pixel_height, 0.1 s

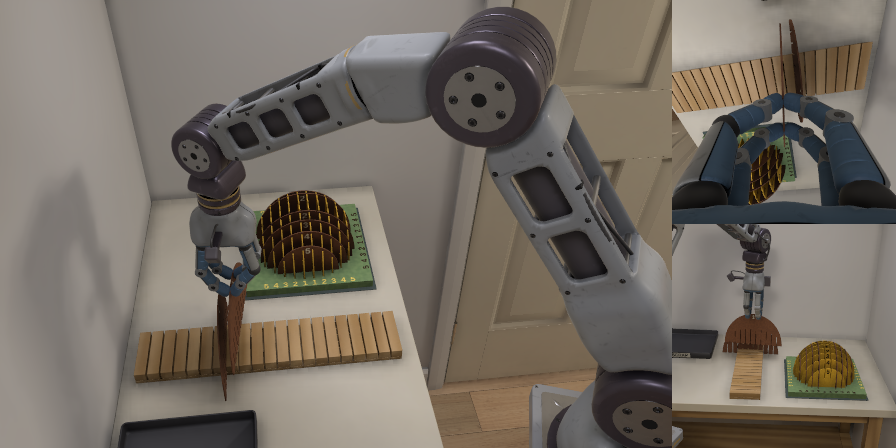R -160 694 702, 1 100 0, -100 1 0, 0, tips 18 -7 146, 18 6 146, -18 6 146, -18 -7 146. Base. Camera 854, 0 64 77, 100 0 0

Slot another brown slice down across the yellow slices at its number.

R237257182500518500500t500509496i500486493m500486493r500515493 B500500500
